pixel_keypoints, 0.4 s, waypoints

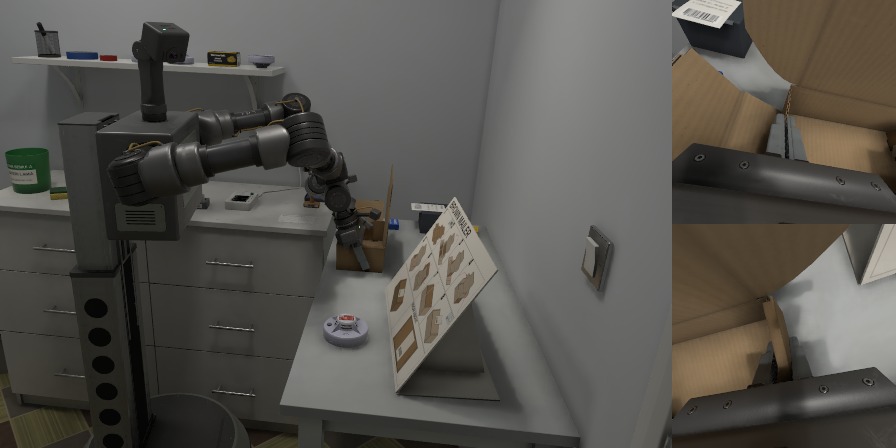R 82 109 1480, 37 88 29, -13 36 -93, 17. L 103 3 1682, 78 61 12, -12 33 -93, 2. Base. Camera 628, 4 -94 -34

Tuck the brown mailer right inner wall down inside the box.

R511511505528564500527571505 L502466500531502503531500498 B500500500
